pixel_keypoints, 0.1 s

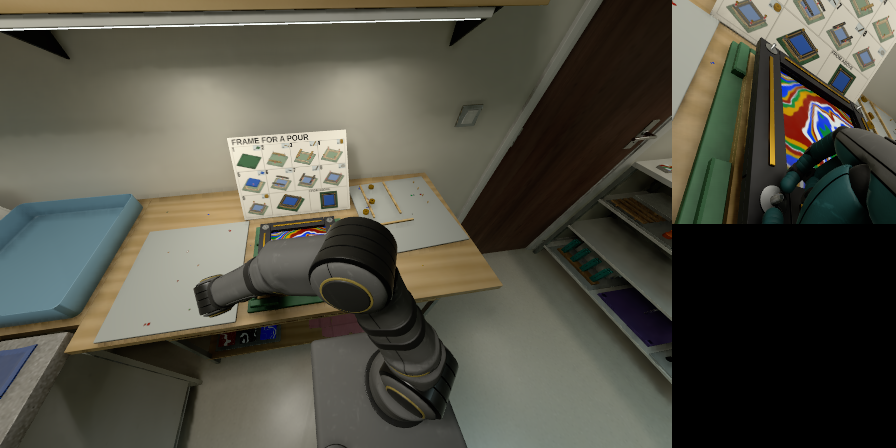R -208 178 635, -4 65 76, 37 -70 61, 8, tips 14 24 91, 15 52 91, 5 37 54. Base. Head -9 49. Camera 652, 0 -66 -75

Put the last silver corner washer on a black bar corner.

R416560501424597505428588497t500503498i500495499m500500500 B500500500 E500499
